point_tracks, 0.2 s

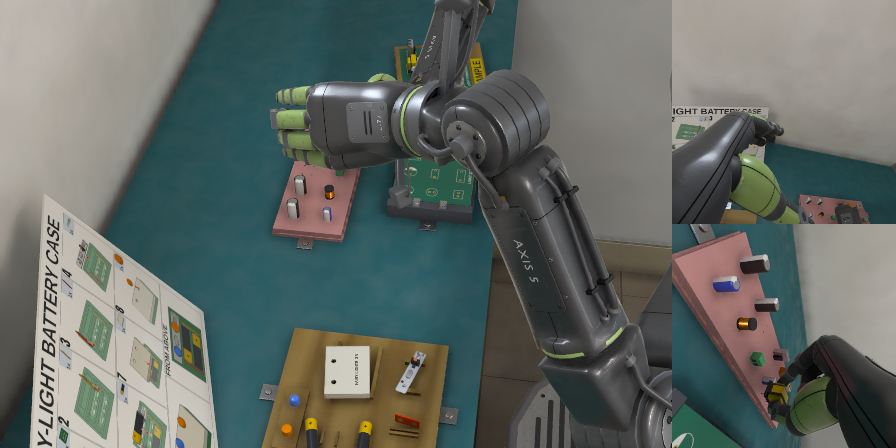R 38 -125 1476, 15 4 99, -98 -10 16, 7, tips 15 31 124, 15 62 125, 6 44 66, -10 41 58, -21 40 52. L 9 -121 909, -3 -20 98, 99 -10 1, 96, tips 15 12 123, 21 -106 124, 4 -106 125, -13 -107 122, -28 -104 102. Base. Camera 1022, -5 -70 -71
0: (349.0, 132.7, 1.358)
1: (368.3, 143.5, 1.474)
2: (351.0, 142.0, 1.478)
3: (0.015, 0.031, 0.124)
4: (0.015, 0.062, 0.125)
5: (0.006, 0.044, 0.066)
6: (-0.010, 0.041, 0.058)
7: (-0.021, 0.040, 0.052)
10: (350.6, 107.5, 0.792)
11: (404.5, 90.8, 0.910)
12: (283.9, 102.7, 0.909)
13: (0.015, 0.012, 0.123)
14: (0.021, -0.106, 0.124)
15: (0.004, -0.106, 0.125)
16: (-0.013, -0.107, 0.122)
17: (-0.028, -0.104, 0.102)
base: (0.000, 0.000, 0.000)

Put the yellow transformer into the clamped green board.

0: (380.3, 130.9, 1.360)
1: (395.7, 141.3, 1.477)
2: (382.9, 140.3, 1.480)
3: (0.015, 0.041, 0.121)
4: (0.017, 0.052, 0.122)
5: (0.006, 0.044, 0.064)
6: (-0.010, 0.041, 0.057)
7: (-0.021, 0.041, 0.052)
10: (350.3, 107.7, 0.792)
11: (404.2, 91.1, 0.910)
12: (283.6, 103.1, 0.908)
